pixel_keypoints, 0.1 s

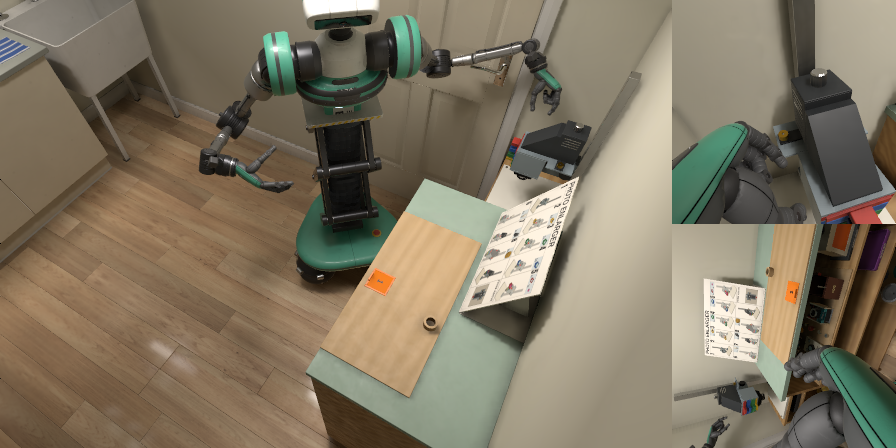R -167 -175 1327, 90 -42 6, 41 90 13, 96, tips 15 -12 123, 21 106 124, 4 106 125, -13 107 122, -28 104 102. L 738 -410 1559, -15 88 46, -89 -32 33, 26, tips 16 -18 124, 15 -76 125, 6 -43 74, -10 -40 66, -21 -39 60. Base. Camera 2064, -4 -59 -81

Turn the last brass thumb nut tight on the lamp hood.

R409437500t500500500i500500500 L710275496687324498707331494t500514500i500487500m500500500r500500499l500500500 B500500500
